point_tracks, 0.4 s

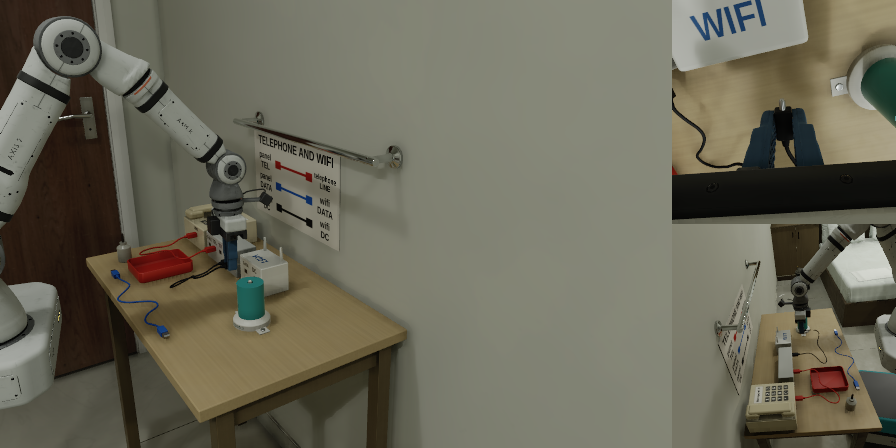R -239 89 1262, -2 95 32, 47 29 -83, 14. Base. Camera 598, 1 -94 -33
0: (227.3, 211.7, 1.223)
1: (227.5, 259.3, 1.276)
2: (232.1, 264.6, 1.248)
base: (0.000, 0.000, 0.000)

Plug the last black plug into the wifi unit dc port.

0: (236.6, 229.3, 1.250)
1: (237.1, 276.3, 1.297)
2: (241.1, 279.3, 1.282)
